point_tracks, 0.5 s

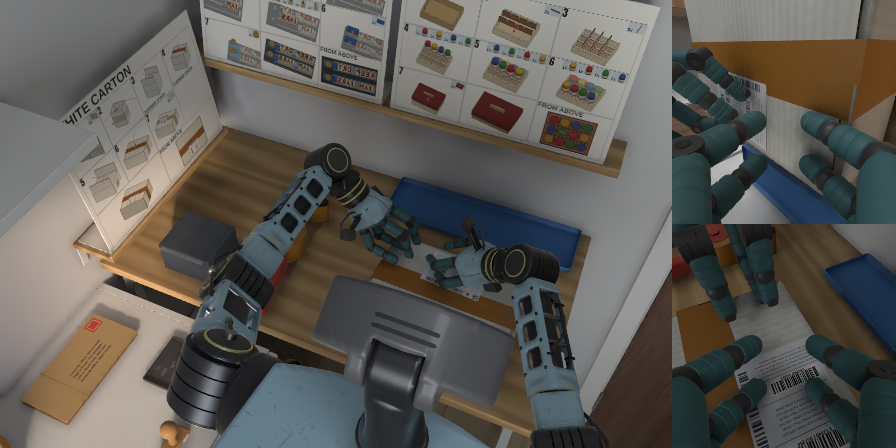R 203 69 1280, -48 0 88, 78 -47 42, 30, tips 19 -23 131, 19 23 131, -19 24 131, -19 -21 131. L 128 46 1305, 65 70 30, -62 26 74, 23, tips 18 19 131, 19 -20 131, -19 -20 131, -19 20 131. Base. Camera 1993, -1 -68 -74
0: (486.9, 263.4, 1.174)
1: (434.2, 266.6, 1.269)
2: (453.1, 253.4, 1.290)
3: (0.019, -0.023, 0.131)
4: (0.019, 0.023, 0.131)
5: (-0.019, 0.024, 0.131)
6: (-0.019, -0.021, 0.131)
10: (362.0, 202.6, 1.269)
11: (394.5, 249.7, 1.321)
12: (410.3, 244.4, 1.289)
13: (0.018, 0.019, 0.131)
14: (0.019, -0.020, 0.131)
15: (-0.019, -0.020, 0.131)
16: (-0.019, 0.020, 0.131)
base: (0.000, 0.000, 0.000)

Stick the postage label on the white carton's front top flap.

0: (478.2, 261.5, 1.181)
1: (426.3, 264.8, 1.276)
2: (445.2, 251.8, 1.297)
3: (0.019, -0.022, 0.131)
5: (-0.019, 0.022, 0.131)
6: (-0.019, -0.025, 0.132)
10: (361.9, 203.6, 1.272)
11: (393.4, 251.0, 1.326)
12: (411.1, 245.1, 1.289)
13: (0.019, 0.025, 0.132)
15: (-0.019, -0.021, 0.131)
16: (-0.019, 0.027, 0.132)
